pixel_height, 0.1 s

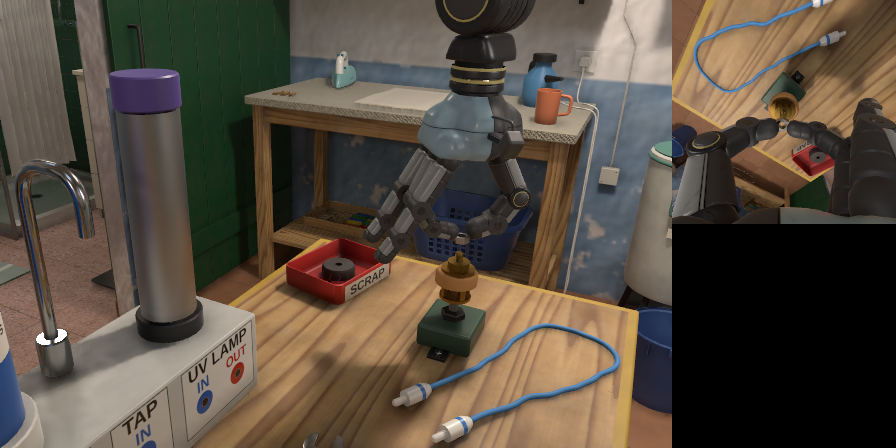R 158 283 659, 0 100 0, -98 0 -17, 9, tips 0 -19 158, 30 103 173, 0 14 160, -30 103 173. Camera 429, 1 38 93, 100 -2 0

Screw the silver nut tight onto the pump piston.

R460240138500500500491t500505497i500504497m500492496r500506496
